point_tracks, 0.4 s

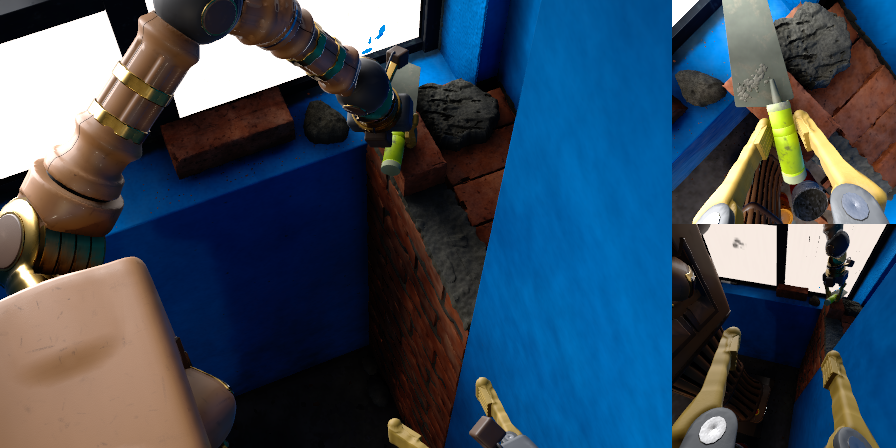R 117 208 1091, -48 -46 75, 87 -33 36, 100. L 90 -131 1475, 27 23 94, 96 2 -28, 25. Camera 1366, -3 -48 -88
0: (507.5, 482.6, 1.001)
1: (394.7, 433.6, 1.070)
2: (485.9, 390.3, 1.112)
10: (376.7, 108.3, 1.363)
11: (410.2, 135.1, 1.469)
12: (380.4, 135.2, 1.482)

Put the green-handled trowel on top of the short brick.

0: (507.5, 482.4, 1.001)
1: (394.8, 433.4, 1.070)
2: (486.1, 390.1, 1.112)
10: (376.6, 107.8, 1.365)
11: (417.3, 134.8, 1.468)
12: (373.0, 135.0, 1.487)
